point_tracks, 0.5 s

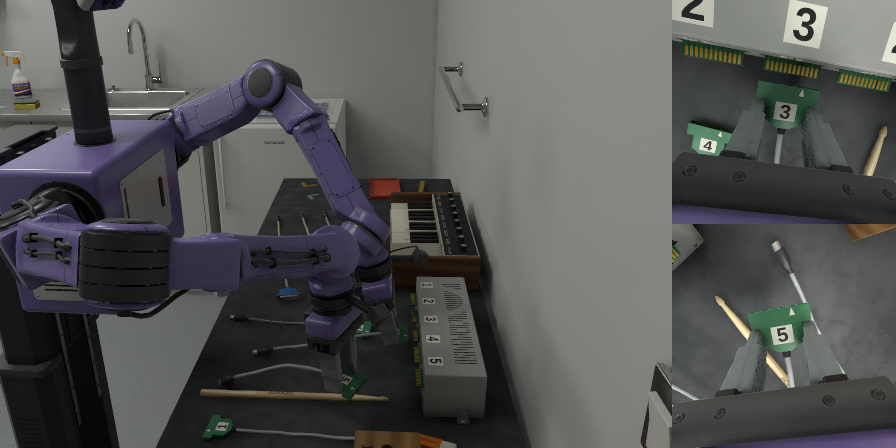R 8 241 1018, 10 94 34, -47 34 -81, 39. L 104 202 1216, 26 90 35, -8 38 -92, 39. Base. Camera 707, -2 -92 -38
0: (332.5, 307.7, 0.977)
1: (348.3, 365.6, 1.042)
2: (331.1, 385.6, 0.994)
10: (374.8, 274.8, 1.174)
11: (390.1, 338.7, 1.189)
12: (390.2, 322.0, 1.243)
base: (0.000, 0.000, 0.000)

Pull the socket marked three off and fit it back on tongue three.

0: (332.5, 307.6, 0.977)
1: (342.8, 371.8, 1.026)
2: (336.8, 378.8, 1.010)
10: (378.3, 275.0, 1.174)
11: (394.1, 333.0, 1.207)
12: (394.1, 327.3, 1.226)
